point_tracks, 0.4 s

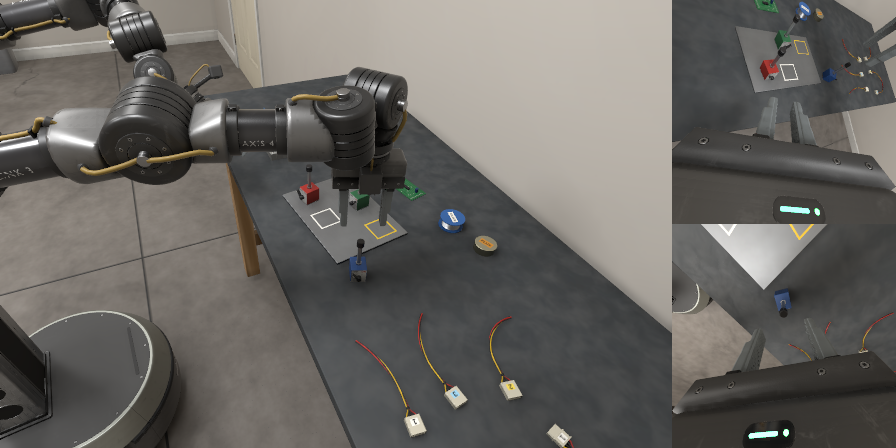R 46 -11 684, -3 78 63, 100 -1 6, 56. L -195 -160 843, 74 60 30, 4 40 -92, 20. Camera 605, 4 -74 -68
0: (368.0, 154.0, 0.608)
1: (340.0, 216.7, 0.681)
2: (384.4, 216.4, 0.686)
10: (193.8, 107.8, 0.808)
11: (240.6, 149.2, 0.825)
12: (243.8, 144.9, 0.862)

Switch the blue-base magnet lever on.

0: (365.1, 181.3, 0.645)
1: (338.8, 238.1, 0.718)
2: (381.0, 237.6, 0.722)
10: (193.7, 108.1, 0.808)
11: (240.5, 149.4, 0.826)
12: (243.7, 145.1, 0.862)
